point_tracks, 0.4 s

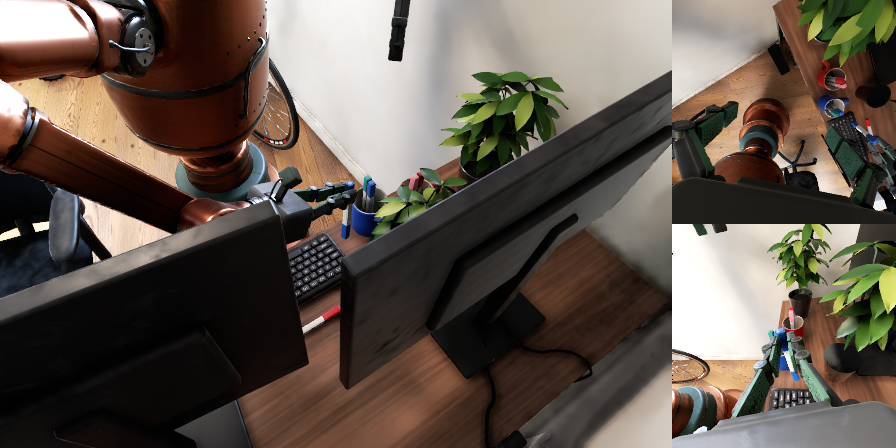R 11 -55 759, 67 -24 70, 70 53 -48, 14. L 123 -367 820, 1 57 82, -17 81 -56, 138. Camera 822, 0 -57 -82
0: (292.4, 207.1, 0.675)
1: (334.7, 188.5, 0.767)
2: (347.8, 197.8, 0.751)
10: (405.6, -28.3, 0.721)
11: (393.8, 60.4, 0.775)
12: (401.0, 15.5, 0.864)

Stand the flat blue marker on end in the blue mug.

0: (309.6, 188.1, 0.689)
1: (350.3, 162.9, 0.771)
2: (358.5, 168.5, 0.763)
10: (405.7, -28.3, 0.721)
11: (393.8, 60.4, 0.775)
12: (401.0, 15.6, 0.864)
